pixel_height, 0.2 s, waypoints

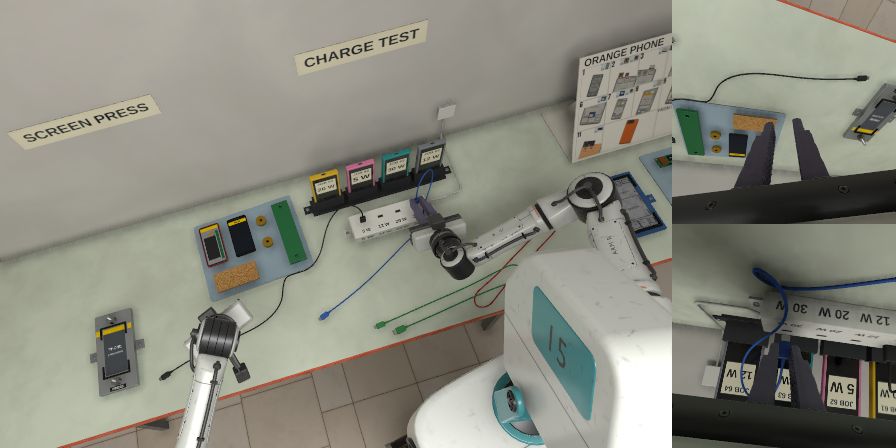R 135 1144 612, -24 47 85, -96 0 -27, 15. L -328 1025 268, -28 90 33, -76 0 -65, 25. Base. Camera 1215, -7 90 44, 100 7 0

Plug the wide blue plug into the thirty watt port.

R417204064500501500485 L219322191501500500500 B500500500
